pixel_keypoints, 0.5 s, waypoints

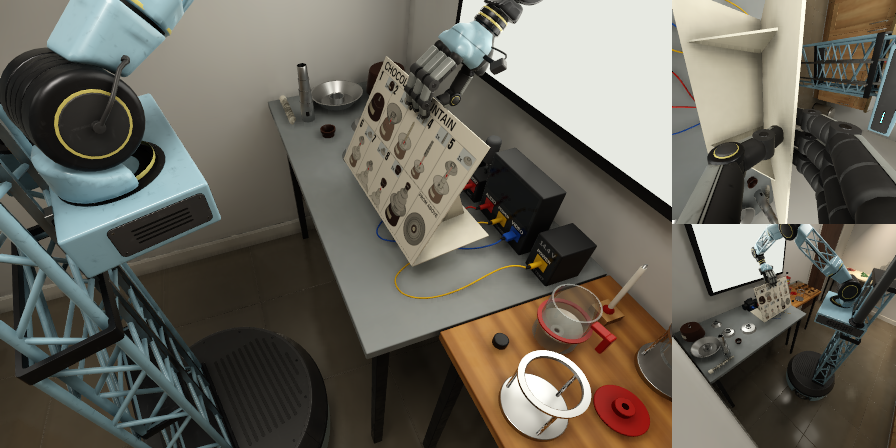R 188 -256 821, -57 70 44, -76 -24 -61, 0, tips 0 -11 175, 30 9 177, 0 9 178, -30 10 178. Base. Camera 1562, -6 -69 -72

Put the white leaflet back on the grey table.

R631272530595345527590339527t500519491i500487493m500486494r500487493 B500500500
